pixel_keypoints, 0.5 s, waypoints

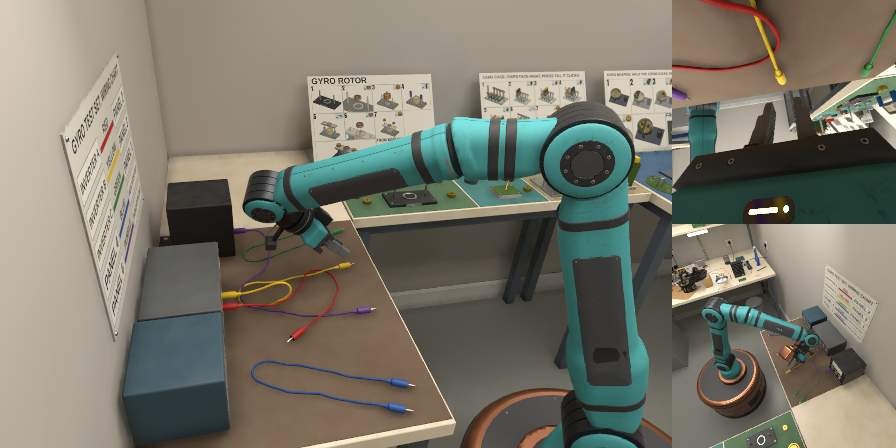R 8 53 1086, 63 47 61, -39 -49 78, 26. Base. Camera 663, 4 -86 -51

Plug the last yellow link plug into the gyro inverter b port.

R469522525509565526501548525 B500500500
